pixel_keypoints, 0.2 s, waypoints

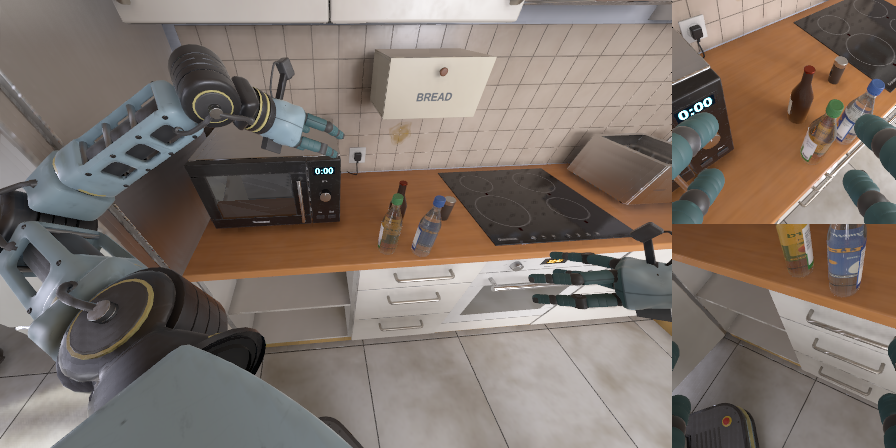R 404 97 421, -54 8 84, 81 -23 55, 112, tips 19 -66 131, 19 66 131, -19 66 131, -19 -66 131. L -38 -172 460, 55 -2 83, 79 34 -51, 75, tips 19 47 132, 19 -44 132, -19 -44 132, -19 44 132. Head 40 43. Camera 1478, 0 -73 -68

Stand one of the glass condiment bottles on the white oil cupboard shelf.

R826589499702595499721558499 L455361583518387540484372552t500503499i500494499m500494499r500506499 E498502
